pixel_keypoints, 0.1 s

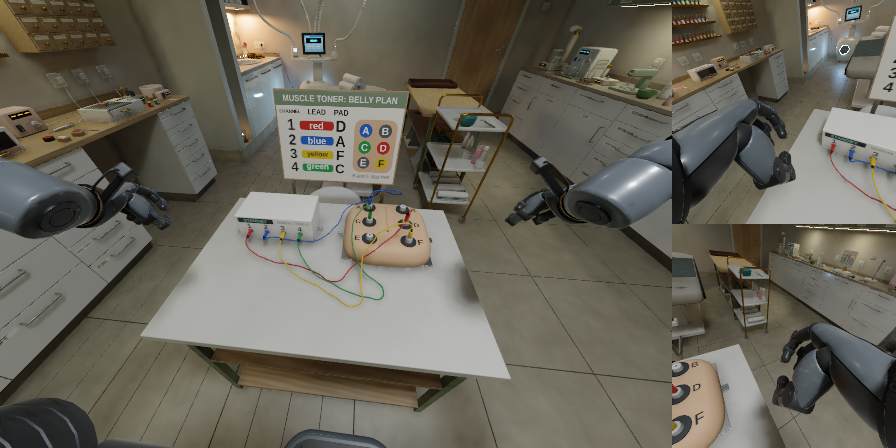R 416 -20 524, -23 39 89, 83 -41 39, 9, tips 17 28 108, 26 64 108, 6 43 75, -13 40 66. L -371 -17 490, 28 41 87, 67 57 -49, 9, tips 17 -28 108, 26 -64 109, 6 -44 75, -13 -40 67. Base. Head 6 42. Camera 593, 0 -74 -67

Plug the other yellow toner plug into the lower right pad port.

R735446501t500500500i500499500m500500500r500500499 L250439487322489492318481486t500500500i500500500m500500500r500500500 B500500500
